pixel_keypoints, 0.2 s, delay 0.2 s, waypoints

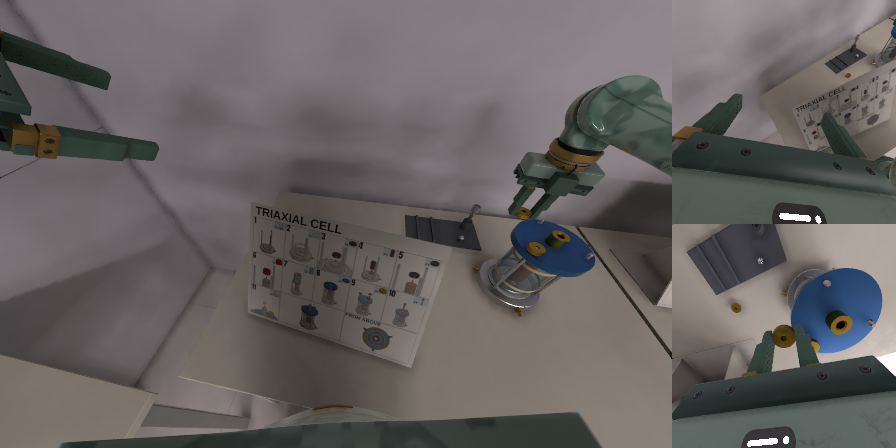R 412 -29 491, 0 69 73, 94 24 -23, 28. L -246 -126 252, 42 -14 90, 62 77 -17, 110. Base. Camera 1446, 0 -68 -73

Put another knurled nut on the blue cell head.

R764411516711484497725480529 L096248503309393502257276501 B500500500
